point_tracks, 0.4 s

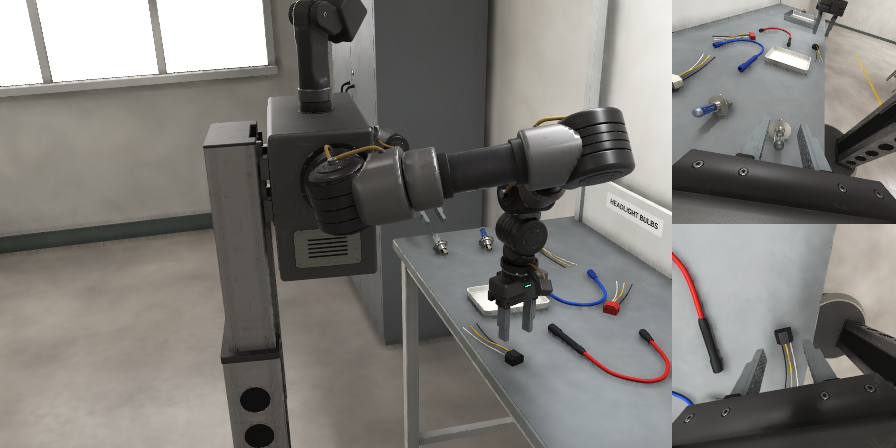R 355 208 1300, 5 93 37, -87 22 -44, 51. L 276 -12 1848, 32 72 -61, -94 17 -29, 40. Base. Camera 763, -5 -93 -37
0: (517.8, 273.7, 1.256)
1: (528.1, 323.2, 1.316)
2: (501.1, 333.8, 1.285)
10: (416.5, 189.0, 1.922)
11: (423.7, 220.4, 1.840)
12: (442.8, 216.8, 1.857)
base: (0.000, 0.000, 0.000)

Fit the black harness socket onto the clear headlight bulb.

0: (516.2, 285.9, 1.267)
1: (526.5, 334.5, 1.327)
2: (499.6, 345.2, 1.295)
10: (417.6, 198.7, 1.925)
11: (424.8, 230.5, 1.843)
12: (443.9, 226.9, 1.860)
